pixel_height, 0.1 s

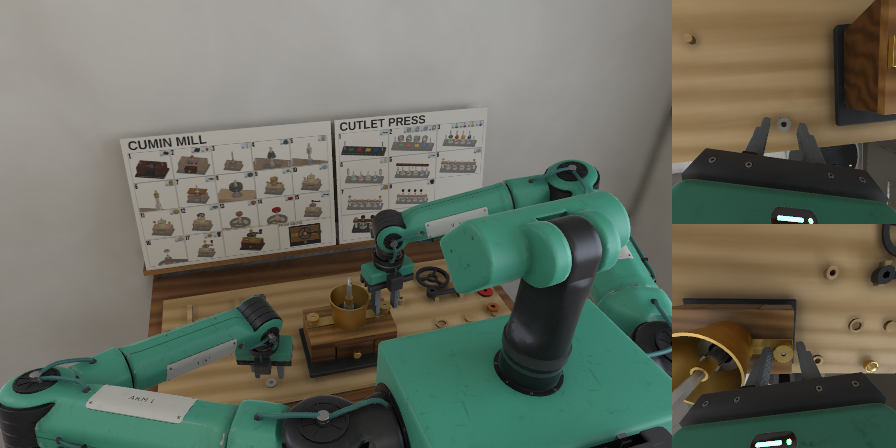R 116 812 897, 0 100 0, 91 0 41, 36. L -142 882 759, 1 97 25, 100 0 -3, 40. Camera 932, 0 55 84, 100 0 0

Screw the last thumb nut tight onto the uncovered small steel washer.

R384304120500445500500 L269371050
